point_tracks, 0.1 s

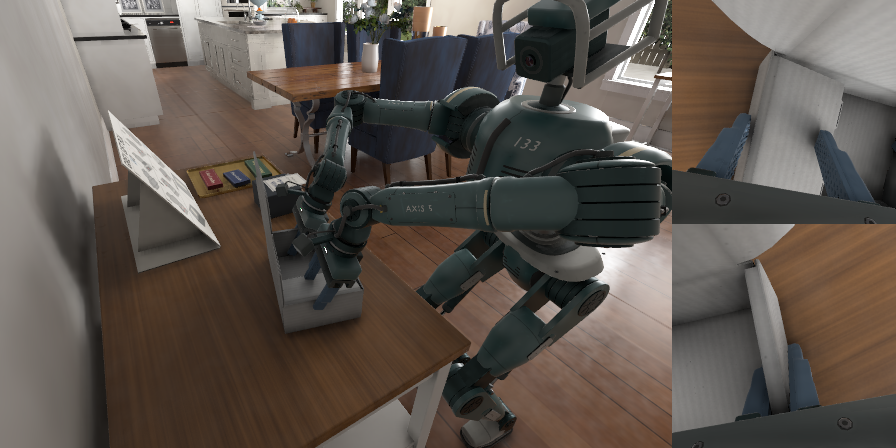R -108 59 871, -45 81 38, -28 -53 80, 9. L -39 124 671, -40 72 56, -29 -68 67, 60. Base. Camera 551, 2 -84 -55
0: (312.2, 207.1, 0.826)
1: (292.4, 250.5, 0.859)
2: (290.3, 243.5, 0.883)
10: (340.4, 244.4, 0.604)
11: (309.4, 271.4, 0.698)
12: (319.9, 305.3, 0.644)
base: (0.000, 0.000, 0.000)

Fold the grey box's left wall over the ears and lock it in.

0: (312.6, 211.3, 0.832)
1: (292.5, 254.1, 0.865)
2: (290.4, 247.4, 0.888)
10: (339.8, 251.0, 0.629)
11: (308.9, 283.7, 0.711)
12: (318.2, 311.6, 0.657)
